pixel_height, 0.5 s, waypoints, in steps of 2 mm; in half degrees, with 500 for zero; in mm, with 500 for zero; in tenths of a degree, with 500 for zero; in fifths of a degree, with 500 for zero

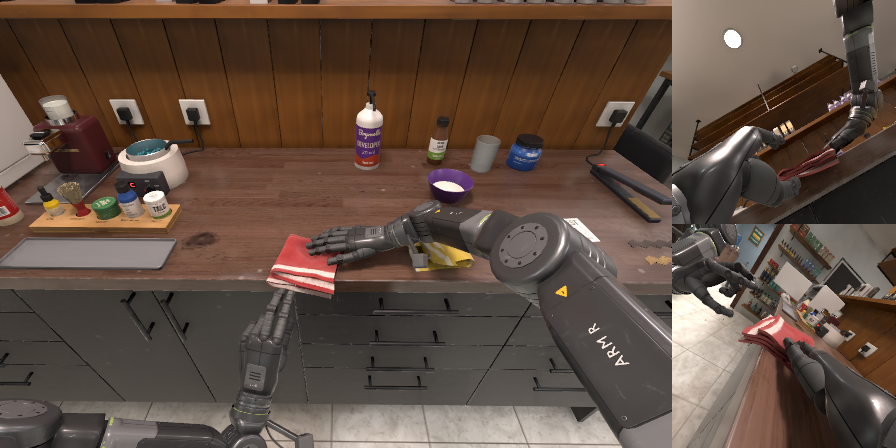R 28 567 515, -35 94 3, -93 -35 10, 30, tips 56 104 74, 27 143 97, 4 153 102, -18 145 98, -40 123 85. L -96 540 362, 21 12 97, -2 99 -11, 61, tips 21 -30 125, 24 -106 124, 7 -106 125, -10 -41 66, -21 -39 60. Base. Head 0 39. Camera 1443, 0 64 77, 100 0 0

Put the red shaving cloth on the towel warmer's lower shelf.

R347268437500500499499t500500501i500500501m500497503r500500499l500500501 L298299451500504500501t499500500i500500500m500500500r500500500l500500500 B500499500 E501499
